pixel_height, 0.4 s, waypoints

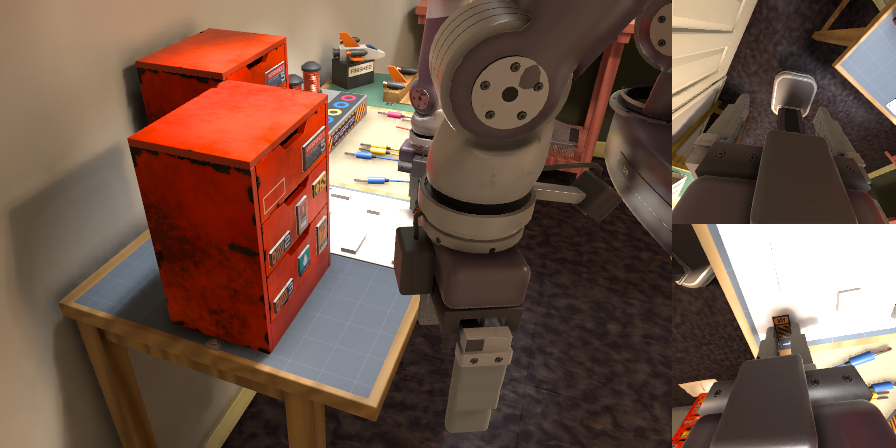R 165 565 906, 0 100 0, -92 0 38, 21. L 86 320 289, 0 100 0, -6 0 100, 94. Base. Camera 591, 0 56 83, 100 1 0

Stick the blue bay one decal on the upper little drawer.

R422196043506500505490 L449357271500500500500
